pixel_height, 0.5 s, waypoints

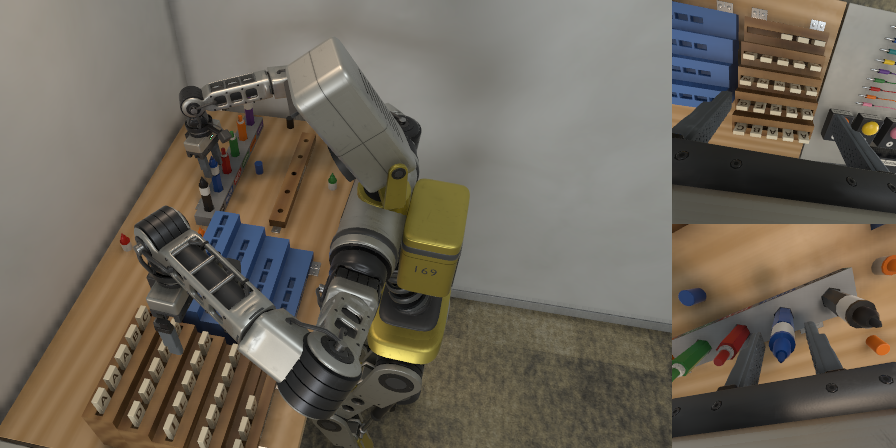R -333 1038 1142, 9 100 -3, -34 0 -94, 46. L -238 798 513, 0 100 0, -26 0 -97, 110. Base. Camera 1159, 0 74 67, 100 0 0

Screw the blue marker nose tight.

R212166120502462510474 L191315361 B500500500
